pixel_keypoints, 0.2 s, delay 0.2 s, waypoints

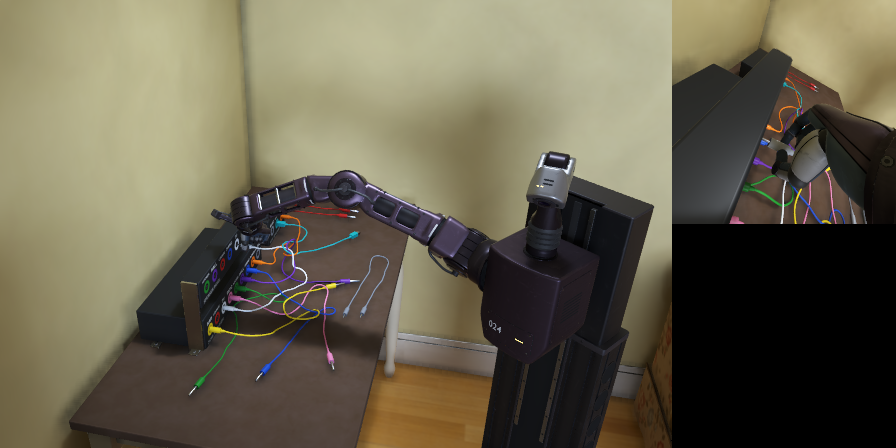R -236 65 1736, -22 81 54, 37 -45 82, 1, tips 13 28 90, 16 47 92, 6 38 53, -9 36 47, -18 35 42. Base. Camera 1054, 1 -88 -48

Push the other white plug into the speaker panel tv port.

R420482499409536502412533498t502510495i502491495m500499501r500500500l500500500 B500500500
